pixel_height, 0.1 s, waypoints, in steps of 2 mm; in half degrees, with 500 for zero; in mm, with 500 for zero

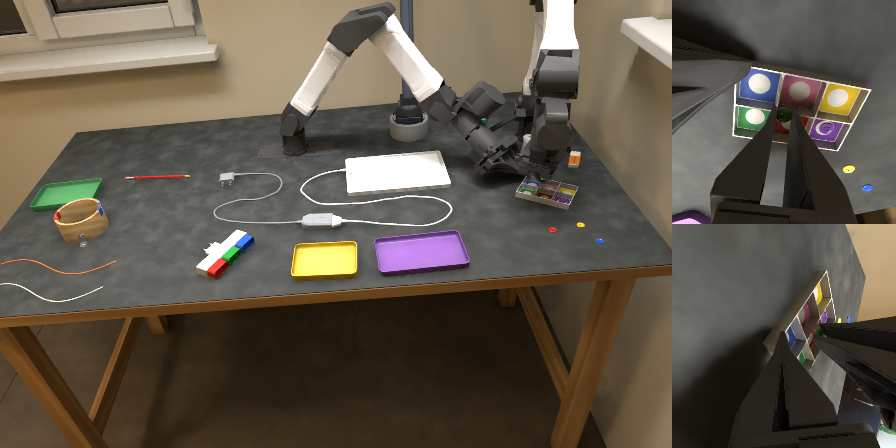R 372 672 1010, 57 56 -59, 38 -83 -42, 0. L 390 657 962, 0 100 -1, 83 0 -55, 14. Camera 1474, -5 61 79, 100 9 0

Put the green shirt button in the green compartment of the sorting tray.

R527171401500500500500 L531179407501501500499
